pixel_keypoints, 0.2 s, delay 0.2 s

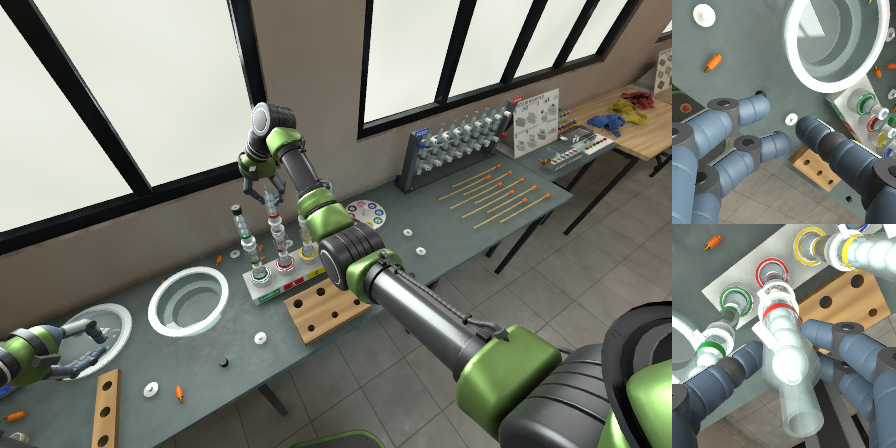R -188 -70 780, 9 67 74, 100 -8 -5, 21, tips 0 -19 144, 12 19 147, -12 20 147. L -486 250 557, 9 32 94, 22 -93 30, 9, tips 0 16 145, 12 -17 147, -12 -2 144. Base. Camera 1691, 0 -67 -74

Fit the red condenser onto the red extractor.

R421414512430466511438465511t500532482i500471486m500470486 L192694500262674498257693502t500500499i500500500m500500500 B500500500
